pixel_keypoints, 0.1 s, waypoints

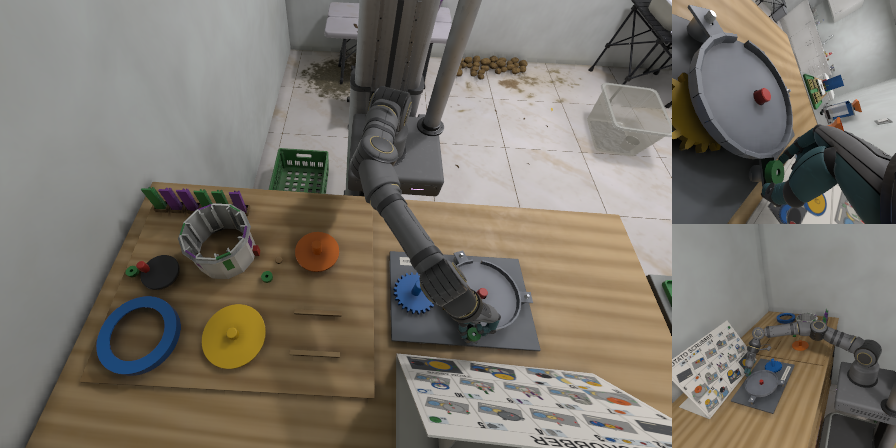R 295 232 711, 3 78 62, 100 -8 6, 19, tips 13 17 105, 13 61 105, 5 36 62. Base. Camera 1621, 0 -53 -85

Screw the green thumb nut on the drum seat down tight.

R651607499630661500643660499t500507500i500493500m500500500
